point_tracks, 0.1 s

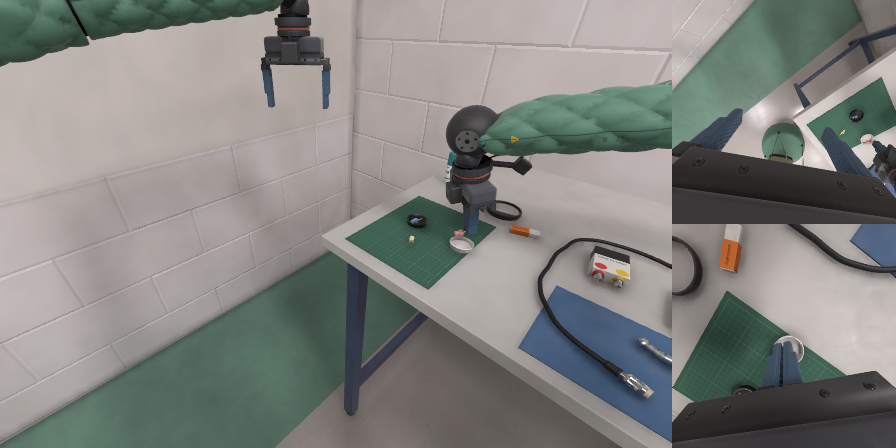R 285 7 639, 23 80 55, 2 56 -83, 1. L -82 -266 656, 0 83 55, 99 7 -11, 110. Camera 411, 0 -83 -55
0: (470.7, 176.1, 0.573)
1: (467.6, 223.7, 0.648)
2: (471.5, 229.3, 0.630)
10: (293.0, 35.9, 0.590)
11: (326.7, 101.6, 0.650)
12: (268.3, 99.9, 0.663)

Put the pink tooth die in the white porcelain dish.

0: (471.2, 177.6, 0.575)
1: (469.0, 224.8, 0.649)
2: (472.8, 230.3, 0.632)
10: (293.0, 35.8, 0.590)
11: (326.8, 101.5, 0.649)
12: (268.4, 99.9, 0.663)
